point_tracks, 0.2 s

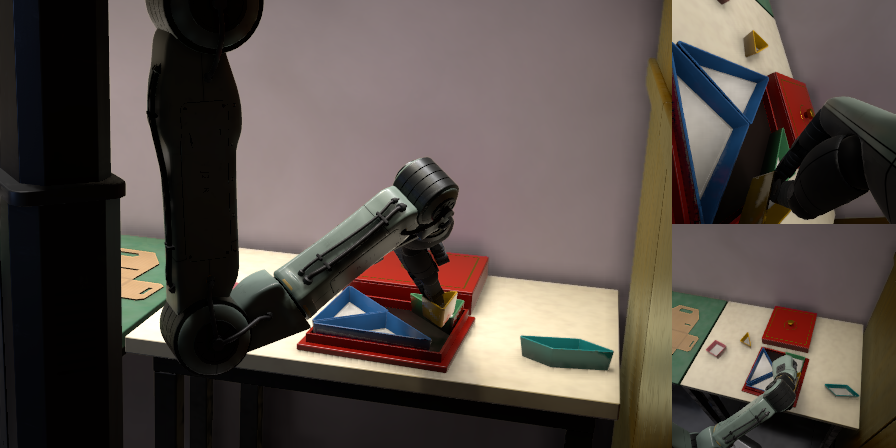R 148 109 1624, 36 82 45, -30 -35 89, 0, tips 19 46 148, 22 62 150, 8 54 76, -13 52 67. Base. Camera 609, 4 -97 -26
0: (405.9, 230.1, 1.571)
1: (434.5, 296.7, 1.615)
2: (429.5, 291.3, 1.633)
3: (0.019, 0.046, 0.148)
4: (0.022, 0.062, 0.150)
5: (0.008, 0.054, 0.076)
6: (-0.013, 0.052, 0.067)
base: (0.000, 0.000, 0.000)

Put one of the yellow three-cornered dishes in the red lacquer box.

0: (402.2, 233.7, 1.569)
1: (429.9, 300.1, 1.616)
2: (424.5, 294.7, 1.633)
3: (0.020, 0.057, 0.145)
4: (0.024, 0.051, 0.147)
